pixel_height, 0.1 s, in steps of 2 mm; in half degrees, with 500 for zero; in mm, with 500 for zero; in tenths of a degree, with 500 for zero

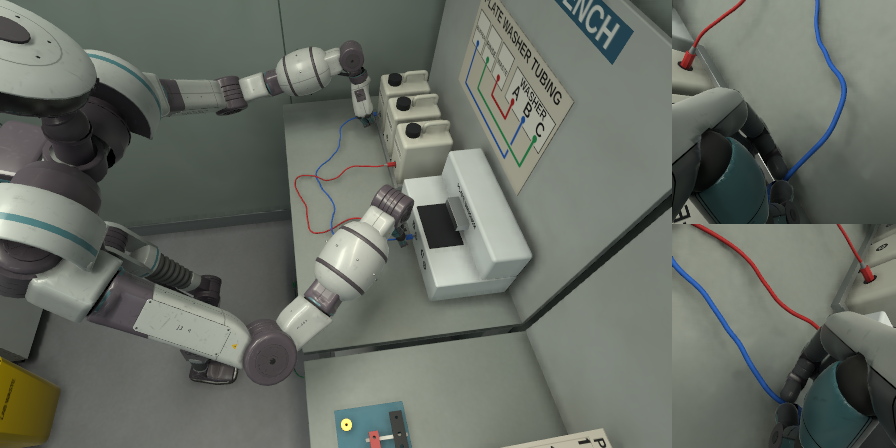R 191 996 620, 41 88 -24, -7 30 95, 0, tips 25 46 133, 27 67 135, 9 54 91. L 115 994 1174, 33 84 43, -15 -40 90, 0, tips 25 -44 133, 28 -68 136, 9 -54 92. Base. Camera 1894, -1 83 56, 100 1 0

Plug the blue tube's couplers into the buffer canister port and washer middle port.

R404238449t502517491i503483490m500500496 L369115450t502482491i503517490m500501496 B500500500
